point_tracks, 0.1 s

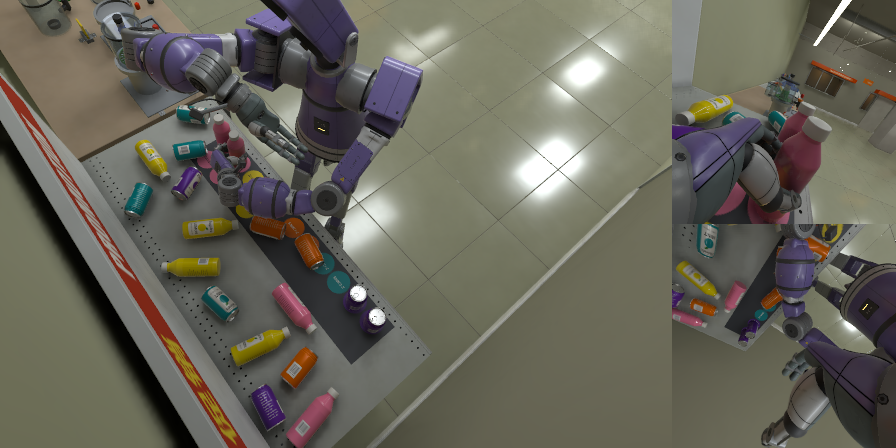R -98 -154 865, 75 62 -23, 17 16 97, 77, tips 15 1 125, 21 93 126, 4 93 126, -13 93 121. L -333 -241 1345, 32 -45 84, 89 45 -9, 47, tips 15 -14 125, 21 -76 126, 4 -76 125, -13 -71 121. Base. Camera 1214, 7 -42 -90
0: (249.5, 119.5, 0.893)
1: (282.2, 142.8, 0.818)
2: (295.2, 157.9, 0.912)
3: (0.015, 0.001, 0.125)
4: (0.021, 0.093, 0.126)
5: (0.004, 0.093, 0.126)
6: (-0.013, 0.093, 0.121)
10: (214.1, 162.2, 1.244)
11: (243.3, 154.9, 1.342)
12: (225.8, 146.1, 1.348)
13: (0.015, -0.014, 0.125)
14: (0.021, -0.076, 0.126)
15: (0.004, -0.076, 0.125)
16: (-0.013, -0.071, 0.121)
base: (0.000, 0.000, 0.000)

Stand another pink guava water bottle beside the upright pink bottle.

6: (-0.013, 0.093, 0.122)
10: (214.3, 162.4, 1.246)
11: (241.5, 154.2, 1.344)
12: (227.9, 147.3, 1.349)
13: (0.017, -0.044, 0.118)
14: (0.020, -0.059, 0.122)
15: (0.004, -0.065, 0.122)
16: (-0.013, -0.069, 0.121)
